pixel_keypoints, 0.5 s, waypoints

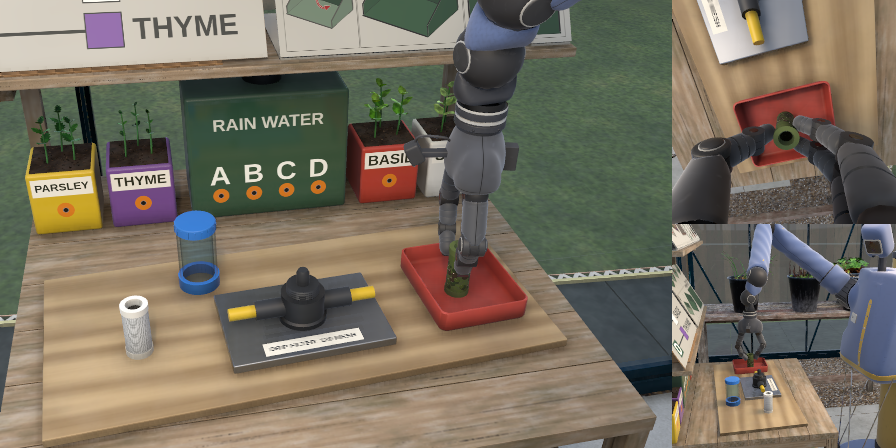R 161 34 1013, -3 84 53, 1 -53 84, 22, tips 0 -23 176, 15 21 178, -15 23 178. Camera 648, 3 -84 -54

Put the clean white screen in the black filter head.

R637397491630549475622499507t500481500i500519500m500518500
